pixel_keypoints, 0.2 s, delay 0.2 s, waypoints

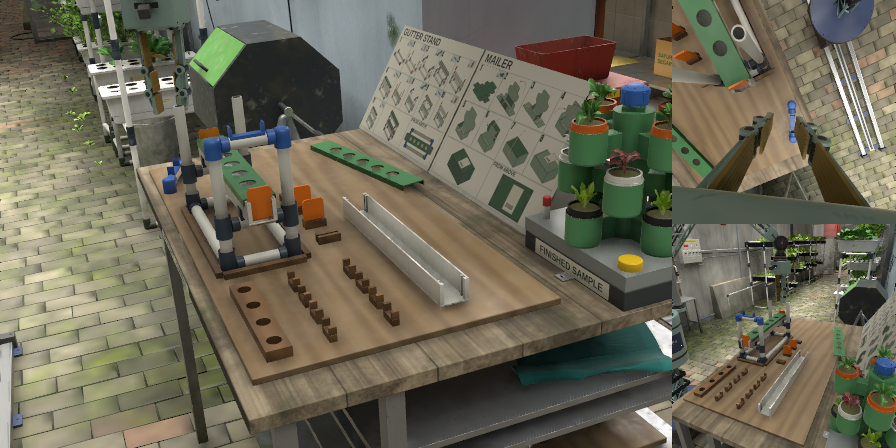R -363 -267 1726, 7 92 38, -97 -2 22, 44. Base. Camera 628, -7 -92 -39

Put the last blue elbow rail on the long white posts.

R324282541346358543319360539
